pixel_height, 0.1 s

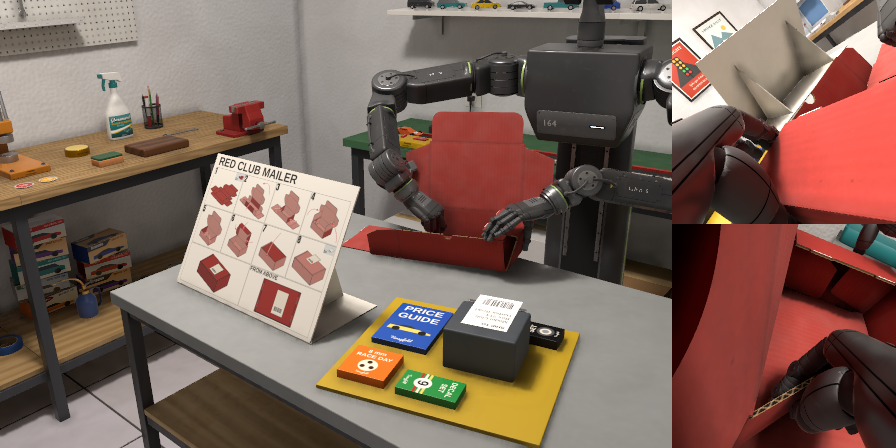R 222 618 1551, 22 94 26, 72 2 -69, 0, tips -3 46 98, 17 33 100, 6 46 105, -9 36 47, -18 36 42. L 345 568 1350, -40 91 -6, 89 40 19, 81, tips 13 10 103, 18 -90 104, 4 -91 105, -10 -90 102, -23 -88 86. Base. Camera 645, -1 36 93, 100 4 0

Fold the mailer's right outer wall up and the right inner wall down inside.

R435232021501500499500t521528481i498494495m497481488r500500500l500500500 L503246064504487475500t500500501i500501500m500501501r500500500l500501500 B500500500
